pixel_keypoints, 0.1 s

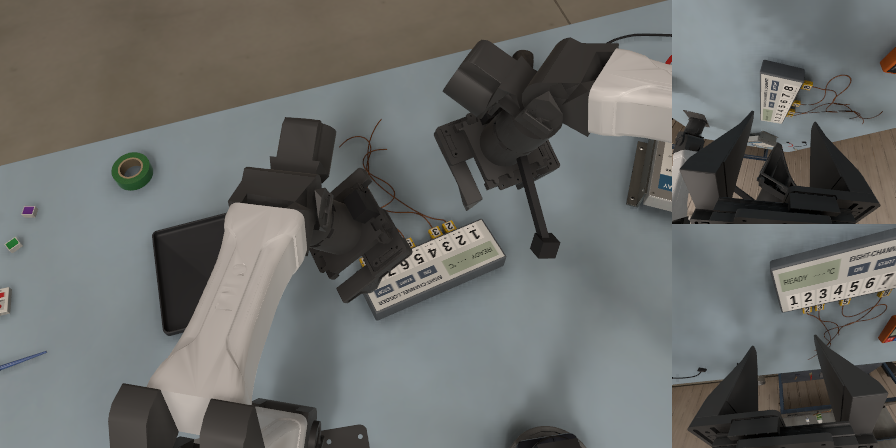R 208 -40 826, -8 18 98, -92 37 -14, 75. L 25 49 792, 57 19 80, -41 -78 47, 75. Camera 1670, -8 -49 -87

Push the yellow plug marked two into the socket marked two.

done
